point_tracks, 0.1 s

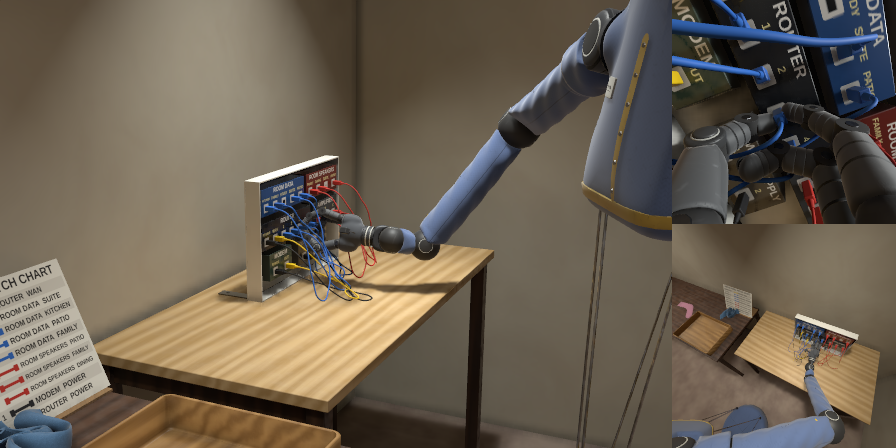R -85 7 2478, -94 -15 31, 20 -97 13, 0, tips 0 -19 171, 15 6 173, -15 -25 119. Base. Camera 1573, 0 -97 -23
0: (344.3, 231.4, 2.441)
1: (305.6, 228.5, 2.477)
2: (306.9, 222.0, 2.480)
3: (0.000, -0.019, 0.171)
4: (0.015, 0.006, 0.173)
5: (-0.015, -0.025, 0.119)
base: (0.000, 0.000, 0.000)

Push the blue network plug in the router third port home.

0: (344.4, 232.3, 2.443)
1: (305.7, 227.7, 2.478)
2: (307.3, 221.2, 2.480)
3: (0.000, 0.008, 0.157)
4: (0.015, -0.022, 0.156)
5: (-0.015, -0.025, 0.118)
